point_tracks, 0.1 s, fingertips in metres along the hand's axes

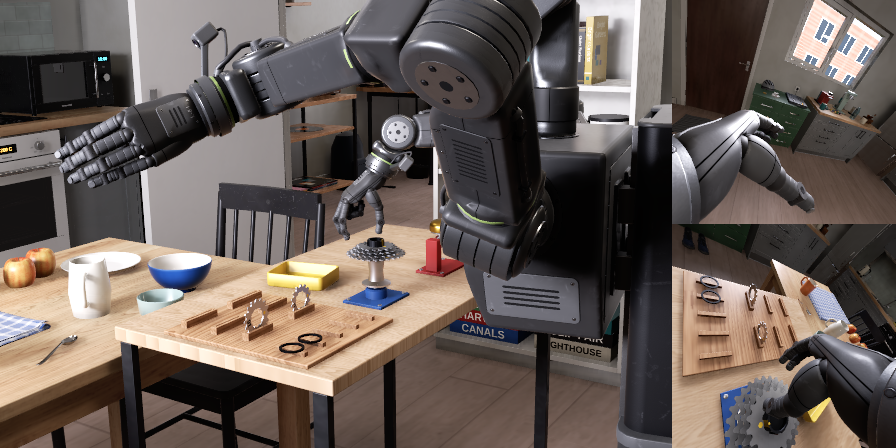R 52 13 1779, 14 96 23, -98 16 -7, 49, tips 13 10 105, 20 73 106, 5 71 105, -8 33 55, -18 33 50. L -254 -79 979, -82 38 43, 37 -22 90, 81, tips 13 10 103, 18 -89 104, 3 -89 105, -11 -90 102, -24 -88 86. Base. Camera 567, -3 -97 -23
0: (353.9, 169.2, 1.751)
1: (379.8, 227.0, 1.782)
2: (344.5, 232.8, 1.777)
3 thumb: (0.013, 0.010, 0.105)
4 index: (0.020, 0.073, 0.106)
5 middle: (0.005, 0.071, 0.105)
6 ring: (-0.008, 0.033, 0.055)
7 little: (-0.018, 0.033, 0.050)
10: (179.7, 99.6, 0.927)
11: (122.9, 141.9, 1.024)
12: (65.1, 156.0, 0.933)
13 thumb: (0.013, 0.010, 0.103)
14 index: (0.018, -0.089, 0.104)
15 middle: (0.003, -0.089, 0.105)
16 ring: (-0.011, -0.090, 0.102)
17 little: (-0.024, -0.088, 0.086)
base: (0.000, 0.000, 0.000)

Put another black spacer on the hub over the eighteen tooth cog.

0: (342.1, 180.1, 1.694)
1: (367.8, 240.4, 1.725)
2: (330.0, 245.5, 1.719)
3 thumb: (0.012, 0.008, 0.104)
4 index: (0.020, 0.071, 0.106)
6 ring: (-0.008, 0.033, 0.056)
7 little: (-0.018, 0.033, 0.049)
10: (179.7, 99.9, 0.926)
11: (122.8, 142.0, 1.023)
12: (65.0, 156.3, 0.933)
